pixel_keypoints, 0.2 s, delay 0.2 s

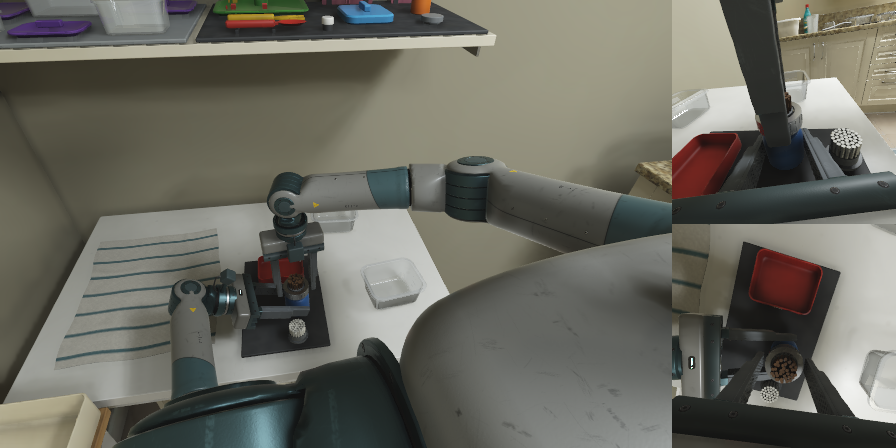R -94 146 887, -1 78 63, 96 -17 23, 67. L -88 187 923, 87 10 48, 33 60 -73, 57. Camera 762, 1 -78 -63

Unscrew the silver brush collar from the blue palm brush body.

R457535500452594507467588494 L415612500466628504459598496
